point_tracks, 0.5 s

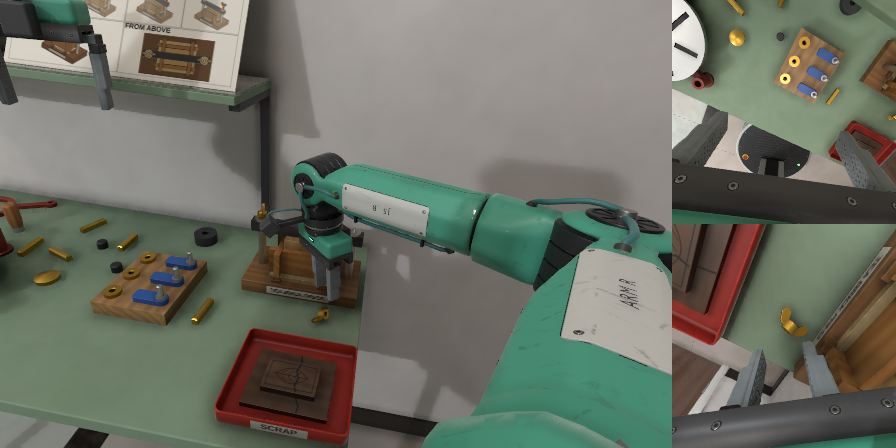R -17 115 642, 3 90 44, -51 -37 78, 38. L -388 -176 486, -10 86 50, 98 0 20, 110. Camera 503, 10 -86 -50
0: (322.7, 227.4, 0.589)
1: (333.7, 293.7, 0.620)
2: (318.2, 277.7, 0.665)
10: (27.7, -5.9, 0.427)
11: (108.5, 99.6, 0.499)
12: (2.4, 93.0, 0.474)

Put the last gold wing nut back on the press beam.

0: (315.4, 240.0, 0.607)
1: (334.6, 299.9, 0.645)
2: (308.3, 292.1, 0.672)
10: (27.8, -5.8, 0.427)
11: (108.6, 99.7, 0.499)
12: (2.5, 93.1, 0.474)
